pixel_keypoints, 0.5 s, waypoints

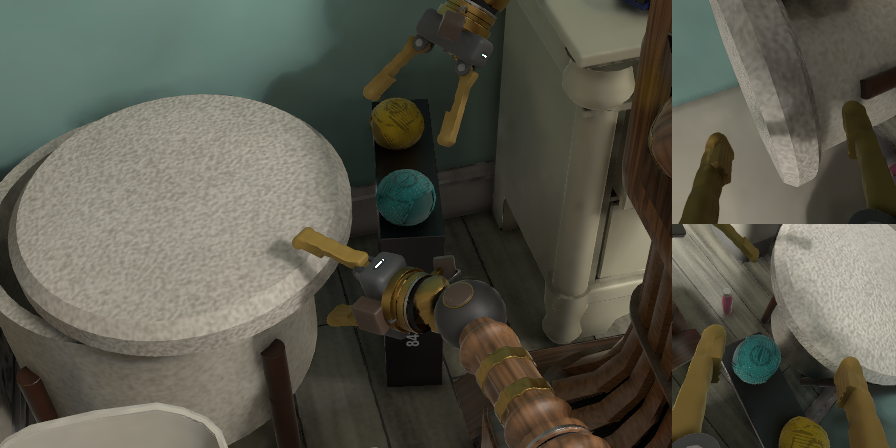R 91 -136 1240, -50 85 20, -76 -53 38, 100. L -14 62 1159, -71 -14 69, 33 79 51, 100. Camera 1281, -6 -70 -71

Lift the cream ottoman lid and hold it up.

R622205500 L526593539470621535434506537
